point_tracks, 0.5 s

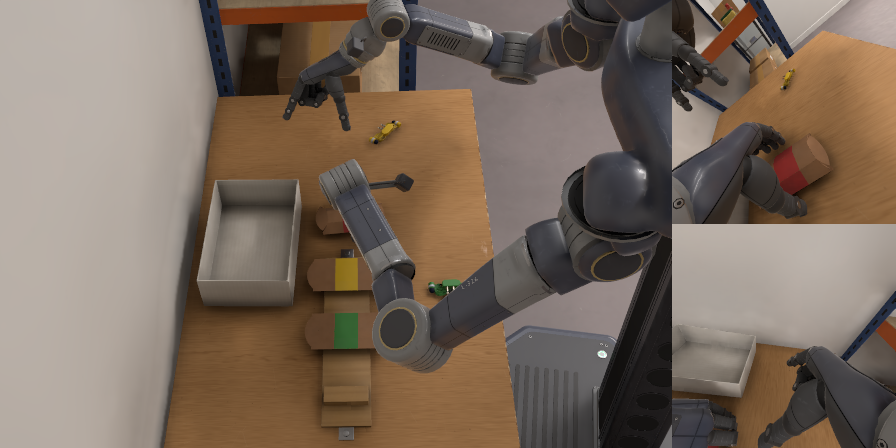R -37 -197 1605, -8 90 43, -95 -20 23, 72, tips 15 -13 123, 15 106 124, 7 43 74, -10 40 66, -22 39 59. L 31 -17 1615, 5 65 76, 8 76 -65, 84, tips 15 3 125, 21 -96 125, 4 -96 125, -12 -97 121, -28 -97 106. Base. Camera 1993, -5 -65 -76
0: (319.9, 56.0, 1.553)
1: (338.5, 122.8, 1.594)
2: (292.2, 114.5, 1.615)
3: (0.015, -0.013, 0.123)
4: (0.015, 0.106, 0.124)
5: (0.007, 0.043, 0.074)
6: (-0.010, 0.040, 0.066)
7: (-0.022, 0.039, 0.059)
10: (348.9, 170.0, 1.524)
11: (354.0, 235.1, 1.581)
12: (348.9, 193.8, 1.649)
13: (0.015, 0.003, 0.125)
14: (0.021, -0.096, 0.125)
15: (0.004, -0.096, 0.125)
16: (-0.012, -0.097, 0.121)
17: (-0.028, -0.097, 0.106)
base: (0.000, 0.000, 0.000)

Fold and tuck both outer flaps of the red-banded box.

0: (319.9, 56.0, 1.553)
1: (338.4, 122.8, 1.594)
2: (292.3, 114.5, 1.615)
5: (0.007, 0.043, 0.073)
7: (-0.021, 0.039, 0.059)
10: (349.5, 173.3, 1.529)
11: (354.0, 234.3, 1.593)
12: (349.8, 200.0, 1.649)
13: (0.015, -0.006, 0.125)
14: (0.021, -0.085, 0.125)
15: (0.004, -0.086, 0.125)
16: (-0.012, -0.086, 0.121)
17: (-0.028, -0.089, 0.109)
